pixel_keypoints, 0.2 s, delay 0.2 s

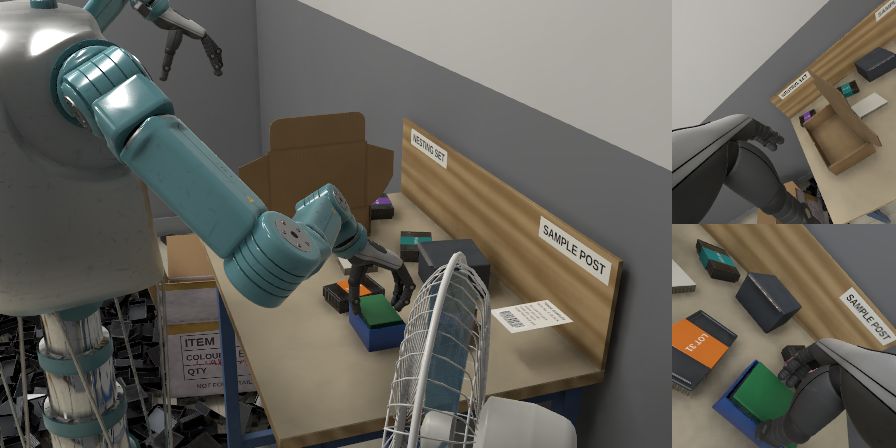R 74 140 1309, 0 92 39, 95 -12 29, 58, tips 15 7 124, 21 80 125, 4 81 126. L -305 -318 1574, 0 92 40, -89 18 -42, 96, tips 15 12 123, 21 -106 124, 4 -106 125. Base. Camera 713, 0 -92 -40

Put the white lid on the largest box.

R539503520510602517564589522t500487500i500517500m500517500 L351186500 B500500500
